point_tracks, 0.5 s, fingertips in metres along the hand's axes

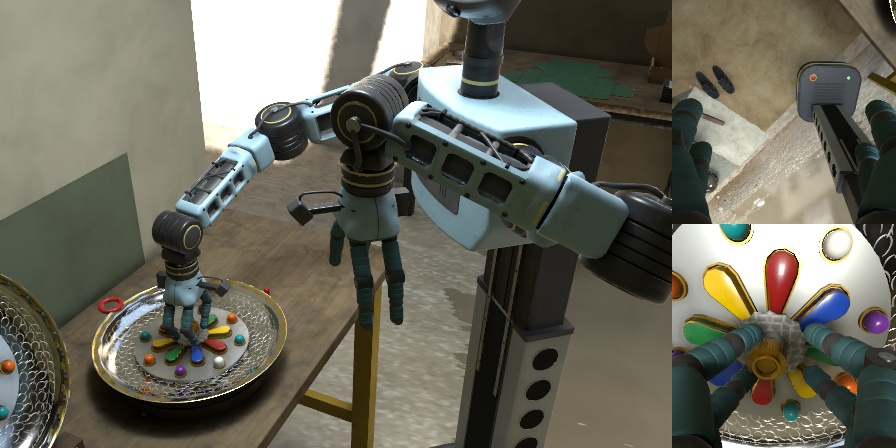R -285 204 1269, -2 86 51, -25 49 -83, 29, tips 19 -23 131, 19 22 131, -19 23 131, -19 -28 132. L 34 72 798, -1 86 50, -27 -49 83, 112, tips 19 66 131, 19 -66 131, -19 -66 131, -19 66 131. Base. Camera 919, 1 -87 -50
0: (182.6, 277.1, 1.207)
1: (194.4, 319.6, 1.289)
2: (183.3, 335.4, 1.248)
3 thumb: (0.019, -0.023, 0.131)
4 index: (0.019, 0.022, 0.131)
5 middle: (-0.019, 0.023, 0.131)
6 ring: (-0.019, -0.028, 0.132)
10: (366.0, 195.5, 0.737)
11: (347.7, 253.9, 0.852)
12: (380.5, 314.6, 0.743)
13 thumb: (0.019, 0.066, 0.131)
14 index: (0.019, -0.066, 0.131)
15 middle: (-0.019, -0.066, 0.131)
16 ring: (-0.019, 0.066, 0.131)
base: (0.000, 0.000, 0.000)

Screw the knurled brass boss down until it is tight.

0: (189.1, 269.1, 1.230)
1: (200.7, 311.5, 1.311)
2: (189.8, 326.9, 1.270)
6 ring: (-0.019, -0.022, 0.131)
10: (367.2, 195.4, 0.737)
11: (348.6, 253.9, 0.852)
12: (381.6, 314.5, 0.743)
base: (0.000, 0.000, 0.001)
